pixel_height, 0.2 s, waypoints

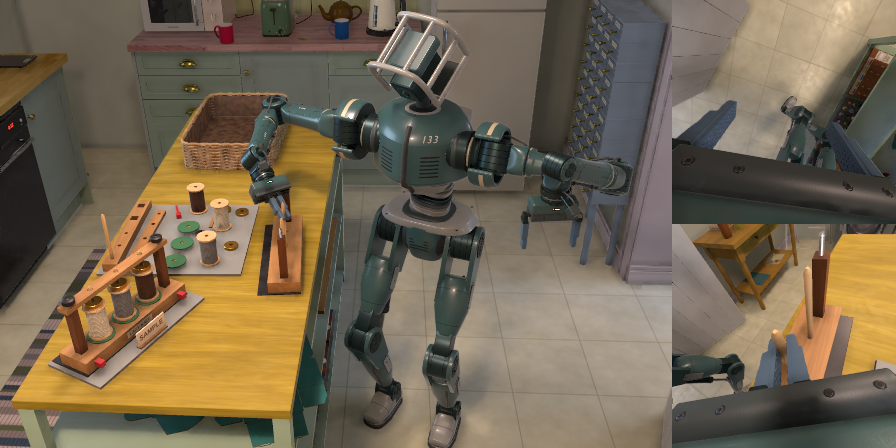R -175 1034 1757, 45 52 -73, -85 0 -52, 8. L 496 960 1476, 1 100 -1, -100 1 -2, 110. Base. Camera 1179, -1 52 86, 100 3 0

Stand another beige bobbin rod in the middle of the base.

R283215145500500500492 L547241219 B500500500
